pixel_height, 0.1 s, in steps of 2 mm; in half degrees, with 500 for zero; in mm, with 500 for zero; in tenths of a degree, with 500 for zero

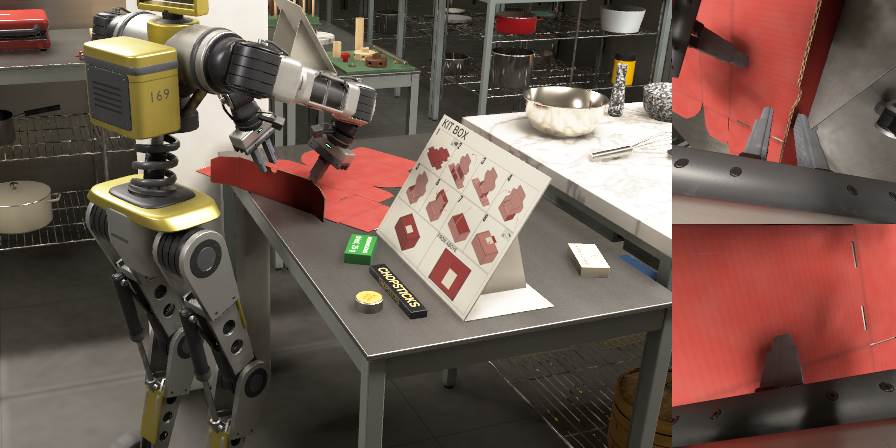R -44 766 2068, -50 86 -3, -70 -39 60, 0. L -152 695 1998, 28 90 32, -61 43 -66, 25. Base. Camera 1583, 1 39 92, 100 -2 0

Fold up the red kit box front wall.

R310185402499500499500 L249159448492510513486 B500500500
